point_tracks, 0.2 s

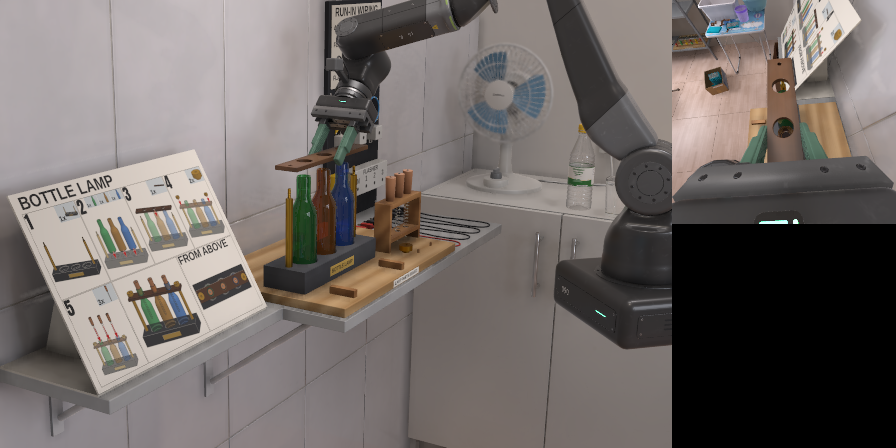R -17 -125 1814, -35 85 -41, -87 -13 47, 43. Camera 586, 2 -97 -26
0: (348.1, 102.7, 1.863)
1: (340.8, 156.7, 1.799)
2: (310.7, 153.1, 1.829)

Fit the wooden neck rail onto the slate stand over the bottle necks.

0: (348.3, 108.1, 1.866)
1: (338.2, 161.8, 1.805)
2: (312.9, 158.5, 1.830)
